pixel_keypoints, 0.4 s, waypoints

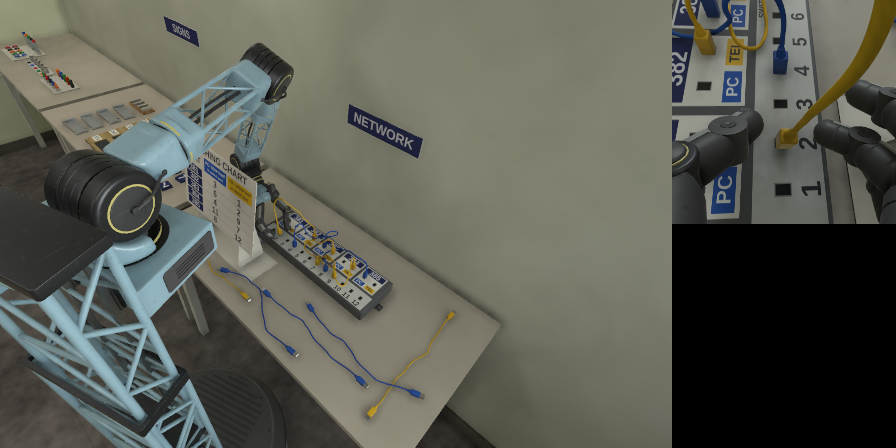R -209 14 1378, 46 89 6, -73 42 -54, 38, tips 0 -29 178, 30 55 178, 0 33 170, -30 76 181. Base. Camera 1050, 6 -72 -69

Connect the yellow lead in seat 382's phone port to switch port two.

R427460501448497496438505501t500496498i500500500m500494503r500500500 B500500500
